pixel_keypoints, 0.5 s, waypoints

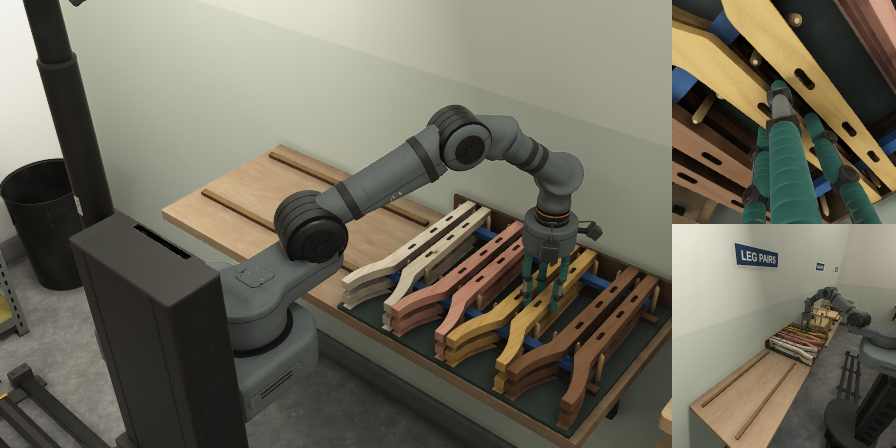R 412 152 1629, 4 82 57, -74 -36 56, 44. Base. Camera 1159, -5 -82 -57

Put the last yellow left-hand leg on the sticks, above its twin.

R708542502713621504690606500 B500500500
